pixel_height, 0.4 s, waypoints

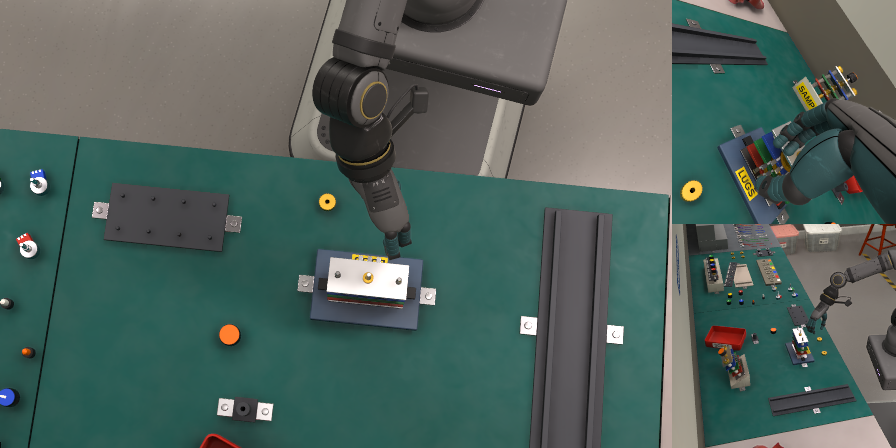R 52 1213 260, 2 100 -1, 29 -1 -96, 33, tips 13 16 104, 18 61 105, 3 63 105. Base. Camera 1344, -1 98 21, 100 1 0

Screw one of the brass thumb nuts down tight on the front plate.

R393214037500445503499t500501500i500502500m500500501
